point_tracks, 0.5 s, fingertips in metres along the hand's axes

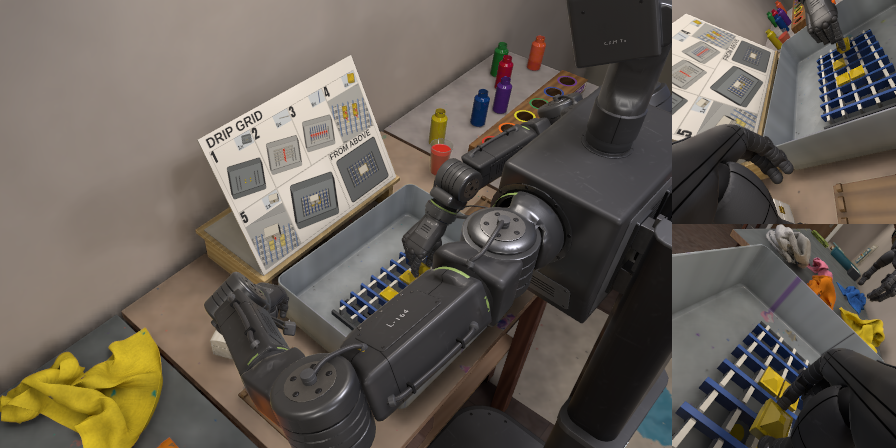R 178 92 1310, 0 71 70, -73 48 -49, 15, tips 13 20 104, 13 57 105, 6 37 53, -8 34 48, -18 34 43. L -108 175 1104, 0 71 70, -25 68 -69, 44, tips 12 -11 105, 20 -67 105, 5 -67 106, -8 -34 56, -18 -33 50. Base. Camera 1060, 0 -71 -70
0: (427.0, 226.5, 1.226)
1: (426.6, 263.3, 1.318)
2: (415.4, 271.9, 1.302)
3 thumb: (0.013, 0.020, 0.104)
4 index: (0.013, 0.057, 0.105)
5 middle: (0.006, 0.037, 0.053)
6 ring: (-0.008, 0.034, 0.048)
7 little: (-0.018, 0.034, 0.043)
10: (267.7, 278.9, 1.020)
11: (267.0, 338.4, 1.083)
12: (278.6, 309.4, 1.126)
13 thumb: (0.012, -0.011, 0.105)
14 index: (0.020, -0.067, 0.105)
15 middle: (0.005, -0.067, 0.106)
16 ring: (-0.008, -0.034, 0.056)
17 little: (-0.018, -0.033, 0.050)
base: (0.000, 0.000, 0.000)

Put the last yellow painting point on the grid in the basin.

0: (427.6, 234.2, 1.232)
1: (424.3, 272.1, 1.321)
2: (418.1, 277.4, 1.311)
3 thumb: (0.013, 0.028, 0.102)
4 index: (0.014, 0.048, 0.103)
5 middle: (0.006, 0.038, 0.052)
7 little: (-0.018, 0.035, 0.043)
10: (267.6, 278.9, 1.020)
11: (266.9, 338.4, 1.083)
12: (278.5, 309.4, 1.126)
16 ring: (-0.008, -0.034, 0.055)
